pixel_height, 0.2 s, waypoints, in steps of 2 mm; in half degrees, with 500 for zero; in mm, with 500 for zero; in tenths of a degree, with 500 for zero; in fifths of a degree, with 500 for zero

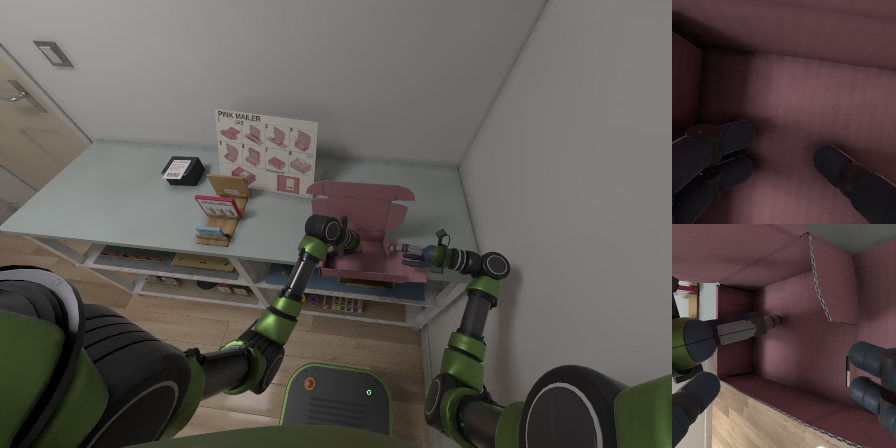R 199 674 370, -73 57 38, 63 78 5, 77, tips 0 -47 145, 12 46 147, -12 47 147. L 26 765 432, -4 97 26, 100 5 -4, 35, tips 0 26 145, 12 -26 147, -12 -26 146. Base. Head 7 54. Camera 1586, 0 81 58, 100 0 0

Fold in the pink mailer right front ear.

R401269460491500500501t500500500i500500500m500499500 L342252404499500502520t500518503i500500500m500495501 B500500500 E499500
